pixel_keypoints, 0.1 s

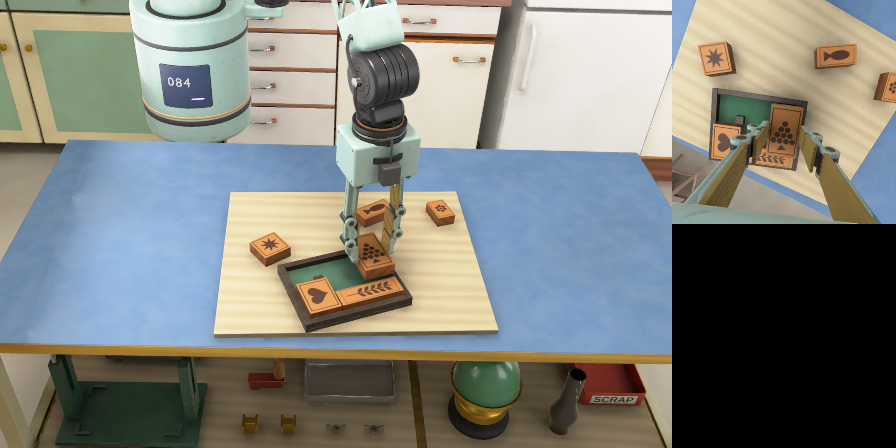R 64 36 1304, -3 79 62, 93 -21 30, 57. Camera 924, 3 -79 -62

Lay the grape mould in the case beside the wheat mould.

R537452503516537504549525501
